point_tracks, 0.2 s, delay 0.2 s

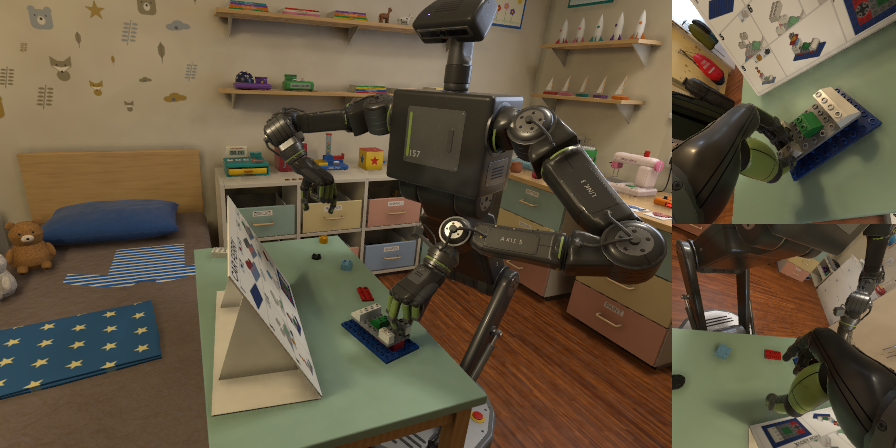R -47 -44 1077, -4 94 35, 97 13 -22, 34, tips 15 13 125, 15 81 126, 6 44 75, -10 40 66, -21 39 60. L 145 214 864, -6 94 34, 86 -13 49, 10, tips 15 -34 124, 23 -59 125, 6 -58 126, -10 -43 56, -22 -42 51. Base. Camera 553, 4 -94 -35
0: (318.8, 162.3, 1.035)
1: (307.9, 205.3, 1.083)
2: (327.3, 207.6, 1.071)
3: (0.015, 0.013, 0.125)
4: (0.015, 0.081, 0.126)
5: (0.006, 0.044, 0.075)
6: (-0.010, 0.040, 0.066)
7: (-0.021, 0.039, 0.060)
10: (408.9, 272.4, 0.824)
11: (407.7, 320.6, 0.872)
12: (396.8, 324.1, 0.857)
13: (0.015, -0.034, 0.124)
14: (0.023, -0.059, 0.125)
15: (0.006, -0.058, 0.126)
16: (-0.010, -0.043, 0.056)
17: (-0.022, -0.042, 0.051)
base: (0.000, 0.000, 0.000)

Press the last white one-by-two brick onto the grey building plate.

0: (318.9, 162.2, 1.036)
1: (308.1, 205.2, 1.084)
2: (327.4, 207.5, 1.072)
5: (0.006, 0.044, 0.074)
6: (-0.010, 0.040, 0.065)
7: (-0.021, 0.039, 0.059)
10: (408.6, 276.3, 0.827)
11: (405.6, 324.7, 0.873)
12: (398.5, 327.0, 0.863)
13: (0.017, -0.054, 0.117)
14: (0.022, -0.049, 0.121)
15: (0.005, -0.048, 0.121)
